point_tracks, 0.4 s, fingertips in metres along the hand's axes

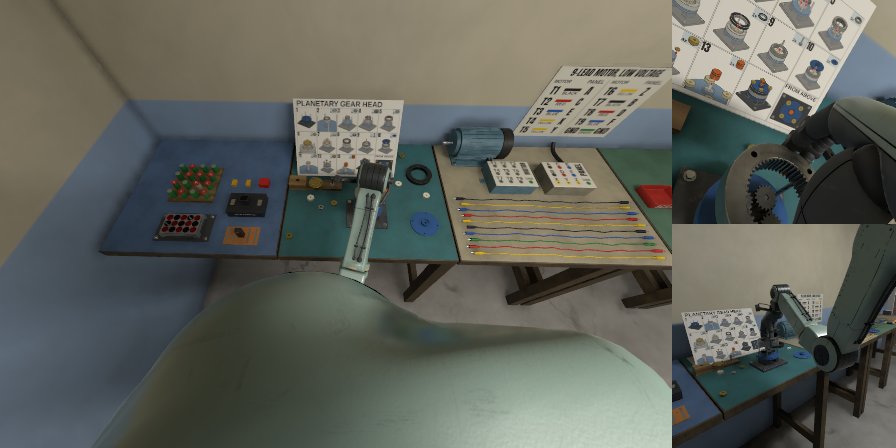R 121 -104 873, 0 50 86, 37 -80 47, 101, tips 20 -3 149, 31 118 150, 8 117 150, -14 52 67. Base. Camera 1712, 0 -51 -86
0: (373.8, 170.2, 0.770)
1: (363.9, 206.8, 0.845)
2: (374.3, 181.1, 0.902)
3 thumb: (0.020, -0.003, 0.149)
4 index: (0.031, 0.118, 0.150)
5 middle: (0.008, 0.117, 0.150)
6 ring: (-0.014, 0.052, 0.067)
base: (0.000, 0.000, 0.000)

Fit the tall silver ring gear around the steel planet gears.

0: (373.7, 171.1, 0.773)
1: (364.6, 205.9, 0.852)
2: (373.7, 183.4, 0.901)
3 thumb: (0.021, 0.039, 0.147)
4 index: (0.030, 0.096, 0.152)
5 middle: (0.008, 0.097, 0.149)
